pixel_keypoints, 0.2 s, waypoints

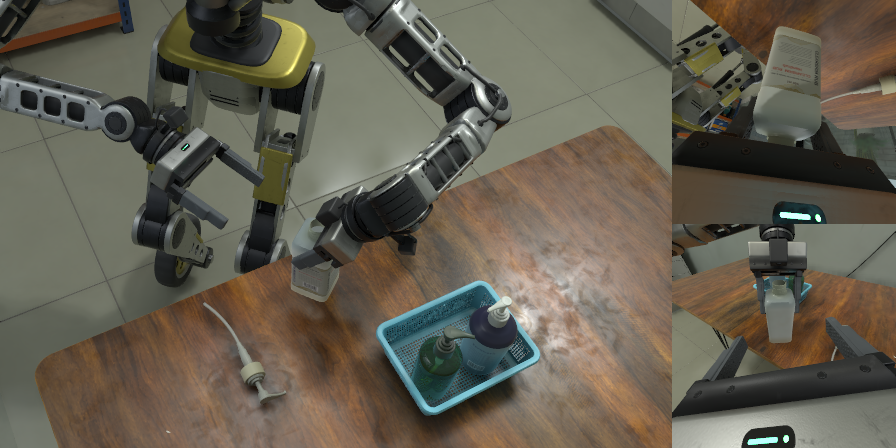R -150 -39 1119, 82 58 2, -37 56 -74, 110. L -38 30 1128, -58 28 76, -40 72 -57, 65. Camera 1042, 8 -60 -80

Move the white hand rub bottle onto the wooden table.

R350431536435451513390531530 L506506505449559510473508504
